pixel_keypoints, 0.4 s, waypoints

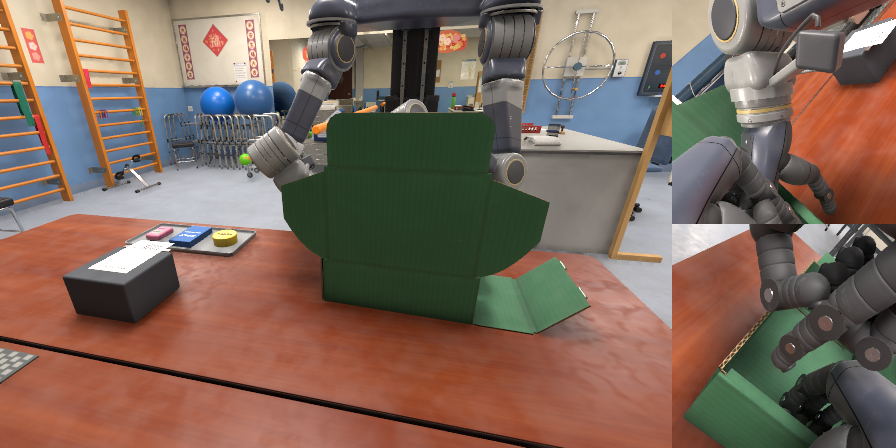R 10 71 622, 2 92 38, 97 7 -21, 42, tips 15 17 124, 23 74 125, 5 74 125, -12 74 122, -28 77 110. L 29 -21 636, -18 97 17, 64 -1 77, 0, tips 21 -43 81, 18 -45 123, 6 -43 74, -10 -40 66, -22 -38 59. Base. Camera 1052, -2 -93 -38

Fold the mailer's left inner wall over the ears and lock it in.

R503465503491551501519554503t500501500i499501500m500501500r500503500l500501500 L604370387591471412584469419t500500500i500497501m500500500r500500500l500500500 B500500500
